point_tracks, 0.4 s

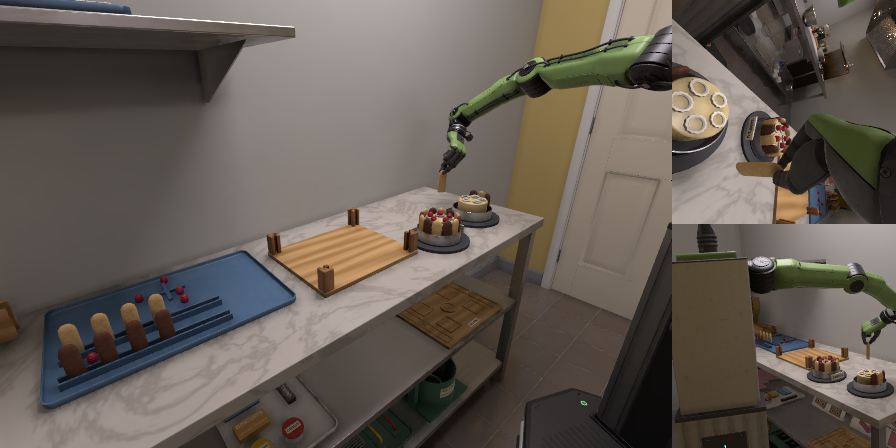R 391 -195 1243, -54 80 24, 16 38 -91, 0, tips 16 36 124, 16 57 125, 7 45 63, -10 43 56. Base. Camera 1323, -3 -92 -39
0: (463.8, 140.6, 1.213)
1: (441.6, 168.5, 1.252)
2: (444.1, 169.8, 1.233)
3: (0.016, 0.036, 0.124)
4: (0.016, 0.057, 0.125)
5: (0.007, 0.045, 0.063)
6: (-0.010, 0.043, 0.056)
base: (0.000, 0.000, 0.000)

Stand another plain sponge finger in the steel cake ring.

0: (463.2, 140.8, 1.212)
1: (441.0, 168.7, 1.251)
2: (443.4, 170.0, 1.233)
3: (0.017, 0.045, 0.122)
4: (0.018, 0.048, 0.122)
5: (0.007, 0.045, 0.062)
6: (-0.010, 0.042, 0.056)
base: (-0.041, 0.001, -0.029)
